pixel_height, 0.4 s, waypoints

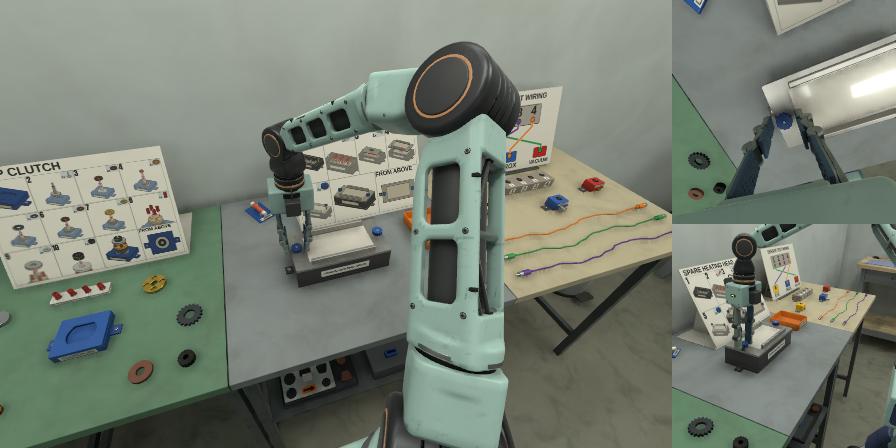R -100 553 539, -1 100 -2, 98 1 20, 39. Base. Camera 650, 0 67 74, 100 0 0

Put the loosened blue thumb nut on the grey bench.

R295242097500602499500 B501500500
